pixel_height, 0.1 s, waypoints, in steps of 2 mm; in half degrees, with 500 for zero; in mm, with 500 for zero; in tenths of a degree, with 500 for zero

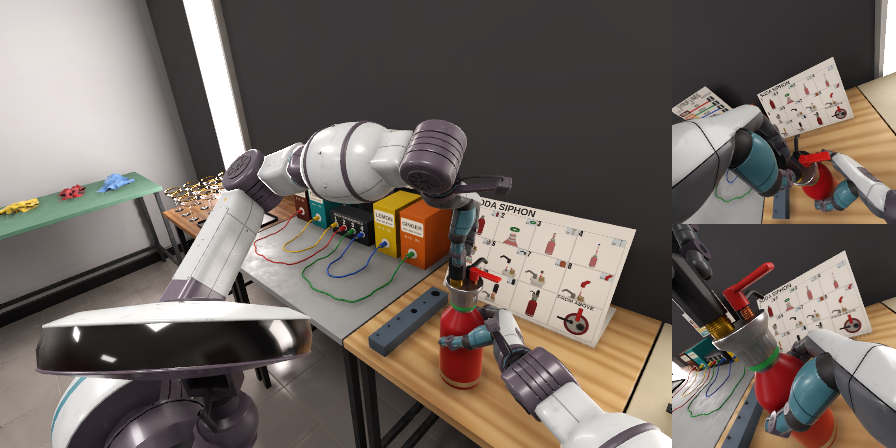R 215 588 626, -57 50 65, 75 0 66, 85, tips 22 5 153, 30 109 154, 6 111 154. L 202 381 615, 0 100 0, -49 0 -87, 22, tips 22 -36 153, 30 -77 154, 6 -80 154. Base. Camera 1577, -5 43 90, 99 11 0

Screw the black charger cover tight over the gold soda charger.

R460328495500500501486t501531498i499480499m500488499 L460251598499523500485t502481495i499513496m500506498 B500500500
